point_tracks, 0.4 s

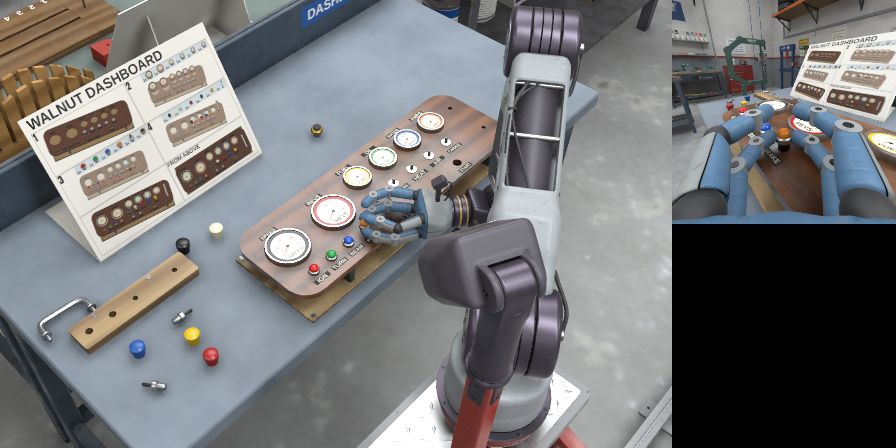R 62 -12 1468, -99 7 -8, -11 -75 65, 20, tips 19 -18 146, 18 18 147, -18 16 149, -18 -17 149. Base. Camera 1184, 0 -67 -74
0: (433.2, 211.8, 1.478)
1: (370.5, 224.7, 1.455)
2: (367.5, 208.5, 1.481)
3: (0.019, -0.018, 0.146)
4: (0.018, 0.018, 0.147)
5: (-0.018, 0.016, 0.149)
6: (-0.018, -0.017, 0.149)
base: (0.000, 0.000, 0.000)

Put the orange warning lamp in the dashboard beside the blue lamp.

0: (432.9, 214.1, 1.482)
1: (370.3, 227.0, 1.459)
2: (367.4, 210.9, 1.485)
5: (-0.018, 0.002, 0.144)
6: (-0.018, -0.002, 0.145)
